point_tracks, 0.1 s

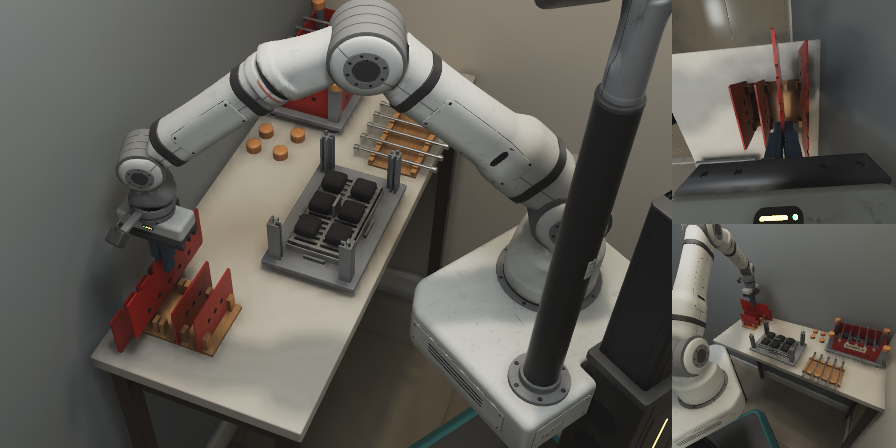R -272 61 1489, 0 68 73, -93 -28 26, 3. Base. Camera 1271, 0 -68 -73
0: (153.6, 209.3, 1.401)
1: (170.7, 263.2, 1.486)
2: (158.1, 259.1, 1.492)
base: (0.000, 0.000, 0.000)

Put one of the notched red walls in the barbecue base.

0: (169.7, 183.7, 1.381)
1: (185.3, 239.7, 1.466)
2: (174.0, 236.0, 1.471)
